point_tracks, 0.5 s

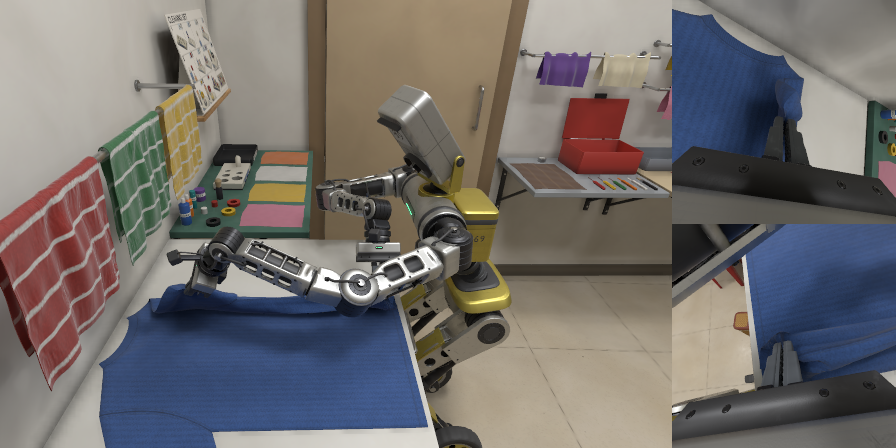R 109 169 1105, 0 99 -16, -100 0 -4, 2. L -351 155 1039, -58 53 62, -3 -77 64, 5. Base. Camera 1526, 2 -88 -48
0: (376.7, 242.5, 1.123)
1: (381.9, 289.1, 1.105)
2: (373.4, 289.2, 1.104)
10: (209.2, 263.8, 0.965)
11: (190.2, 282.9, 1.047)
12: (188.3, 291.9, 1.031)
base: (0.000, 0.000, 0.000)

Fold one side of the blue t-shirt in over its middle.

0: (377.3, 250.6, 1.116)
1: (382.3, 297.7, 1.097)
2: (374.3, 297.7, 1.097)
10: (207.2, 282.8, 0.947)
11: (188.7, 297.6, 1.033)
12: (186.7, 308.0, 1.017)
